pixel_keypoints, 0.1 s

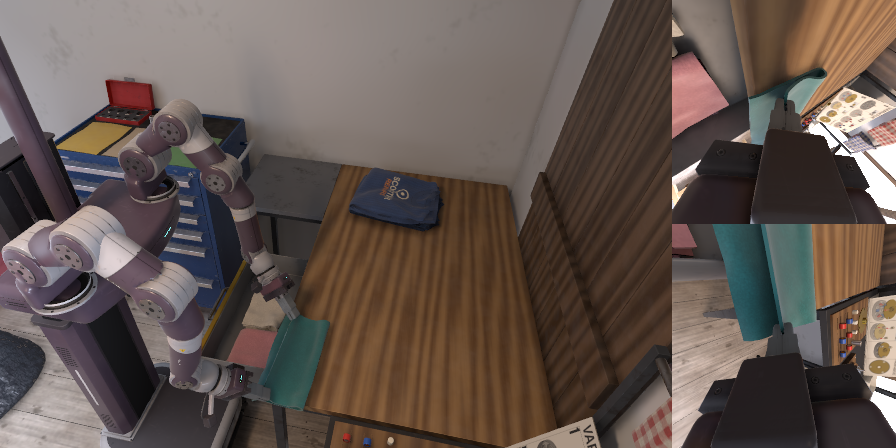R -183 434 1086, 69 46 55, 72 -44 -54, 3. L -128 272 1284, 52 85 2, 72 -43 -54, 3. Base. Camera 1865, 3 -77 -64

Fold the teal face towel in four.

R387734504425753501428751505 L435583503457633505454635501
